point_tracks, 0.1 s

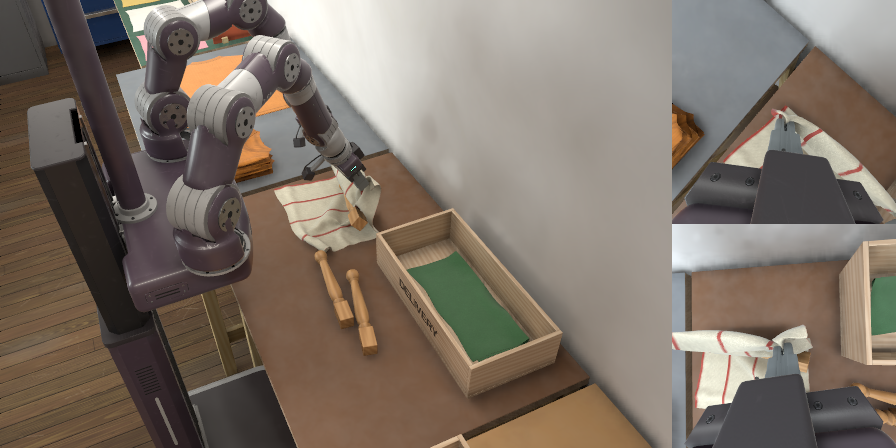R 63 -102 1576, 44 49 75, 52 55 -66, 2. L -20 -227 1730, 32 42 85, 80 36 -48, 2. Base. Camera 1923, -6 -75 -66
0: (339.3, 154.4, 1.486)
1: (357.7, 179.8, 1.584)
2: (362.6, 184.3, 1.569)
10: (312.4, 115.3, 1.629)
11: (330.9, 141.2, 1.725)
12: (324.6, 138.8, 1.736)
base: (0.000, 0.000, 0.000)

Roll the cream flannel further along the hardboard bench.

0: (349.5, 157.7, 1.504)
1: (366.7, 183.5, 1.601)
2: (371.2, 187.6, 1.587)
10: (322.2, 118.7, 1.647)
11: (339.4, 144.9, 1.743)
12: (333.7, 142.7, 1.752)
